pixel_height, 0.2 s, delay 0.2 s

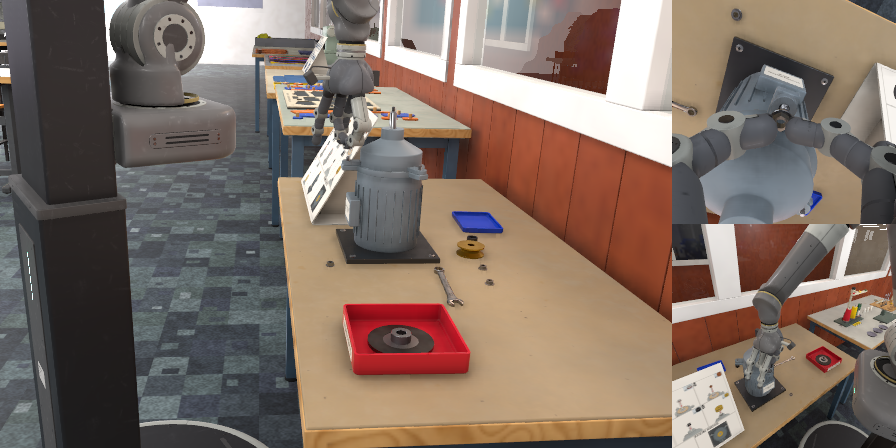R 33 255 1344, 0 100 -1, -42 1 91, 5, tips 0 -17 159, 30 95 176, 0 11 160, -30 95 176. Base. Camera 488, 1 31 95, 100 -4 0

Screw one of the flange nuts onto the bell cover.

R347146226501499500495t500506497i500500500m500491495r500500500 B500500500
